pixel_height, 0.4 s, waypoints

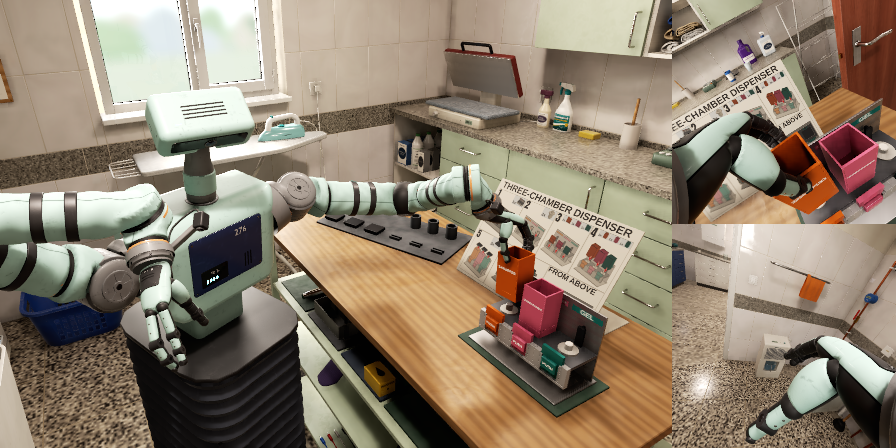R -213 421 532, 46 88 -12, -6 -11 -99, 81, tips 13 -10 103, 18 89 104, 3 90 105. L 382 523 926, 16 94 -30, -89 0 -47, 48, tips 14 -9 105, 18 -70 105, 3 -69 106. Base. Camera 760, -1 43 90, 100 3 0

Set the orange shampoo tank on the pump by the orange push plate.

R190338339 L516253237508503504485t500489499i500505500m500506499 B500500500
